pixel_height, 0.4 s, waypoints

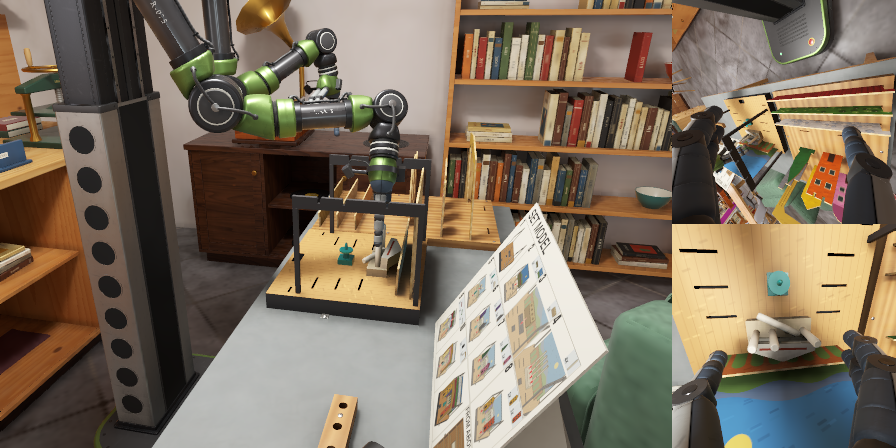R 96 407 1017, 0 99 16, 14 -15 98, 126, tips 0 -73 146, 12 71 146, -12 72 147. L -35 280 1502, -12 83 -55, 51 52 68, 126, tips 0 75 146, 12 -74 147, -12 -75 147. Base. Camera 529, 0 38 93, 100 0 0

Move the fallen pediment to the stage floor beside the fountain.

R389223115485517501500t500501501i500500500m500500500 L323121249t500500500i500500500m500500500 B500500500
